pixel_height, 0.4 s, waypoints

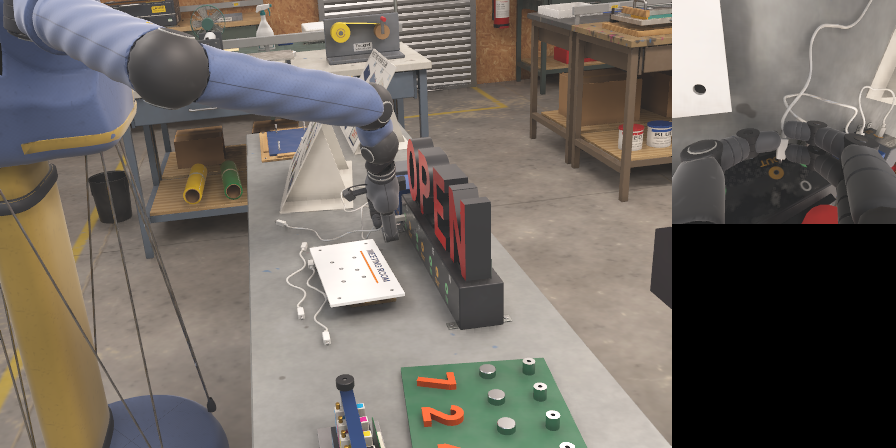R 61 632 1543, 3 87 49, -15 -48 86, 3, tips 0 -15 159, 15 8 160, -15 12 161. Base. Camera 673, -3 37 93, 100 8 0

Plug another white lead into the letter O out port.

R385227039501499501497t500512493i500491495m500490495 B500500500
